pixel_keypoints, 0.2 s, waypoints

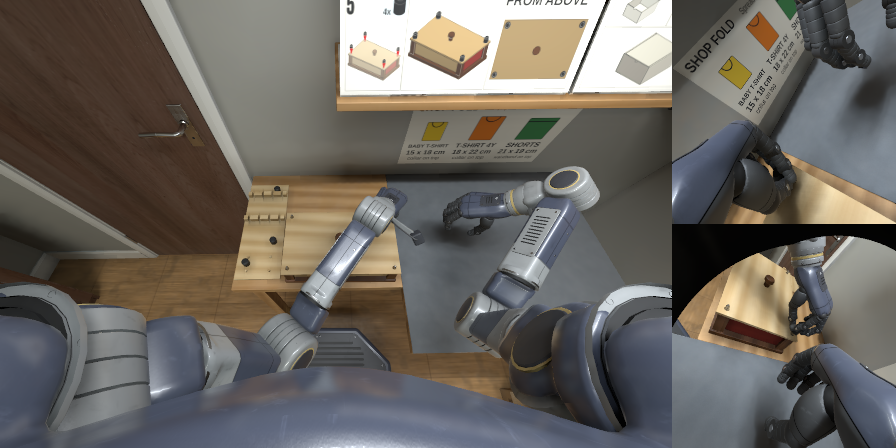R 336 12 657, 0 50 87, -92 -33 19, 42, tips 15 18 124, 21 75 126, 4 76 126, -13 76 122, -27 78 110. L 163 -27 723, 4 33 94, -58 77 -25, 0, tips 10 -38 122, 20 -41 120, 1 -66 127, -13 -51 122, -27 -53 109. Base. Head 0 60. Camera 724, 0 -50 -87

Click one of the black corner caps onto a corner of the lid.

R646467500632510501613500499t500500500m500500500r500500500l500500500 L562460504552488505554483502t502485494i500499500m503520491r500500500 B500500500
